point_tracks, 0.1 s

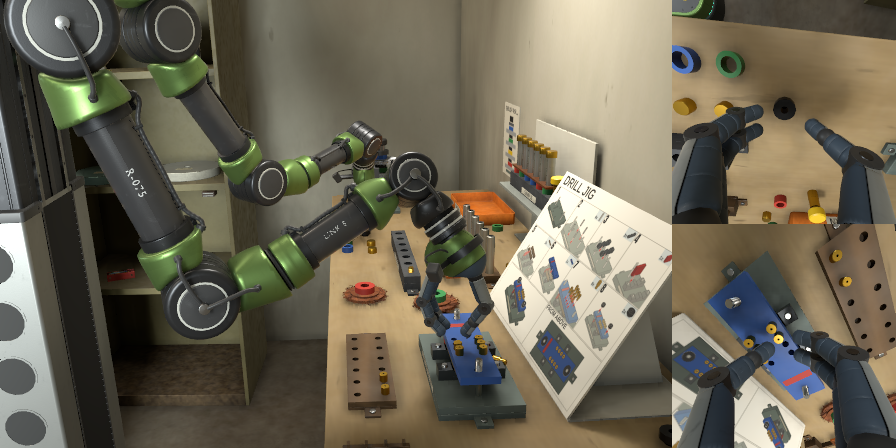R 182 156 950, 5 96 29, -88 -10 46, 19, tips 0 -19 145, 12 18 146, -12 18 146. L 81 -23 1711, 5 96 29, 0 -29 96, 45, tips 0 32 145, 12 -31 147, -12 -31 147. Base. Camera 531, -4 -96 -29
0: (454.1, 251.0, 0.915)
1: (465.8, 326.9, 0.941)
2: (440.9, 322.4, 0.959)
3: (0.000, -0.019, 0.145)
4: (0.012, 0.018, 0.146)
5: (-0.012, 0.018, 0.146)
10: (362.7, 172.3, 1.677)
11: (363.8, 211.7, 1.742)
12: (364.8, 218.1, 1.680)
13: (0.000, 0.032, 0.145)
14: (0.012, -0.031, 0.147)
15: (-0.012, -0.031, 0.147)
base: (0.000, 0.000, 0.000)

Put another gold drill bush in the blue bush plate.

0: (417.3, 252.2, 0.913)
1: (428.7, 328.2, 0.940)
2: (404.3, 323.3, 0.958)
10: (362.6, 172.2, 1.677)
11: (363.7, 211.6, 1.742)
12: (364.7, 218.1, 1.679)
14: (0.012, -0.030, 0.147)
15: (-0.012, -0.030, 0.146)
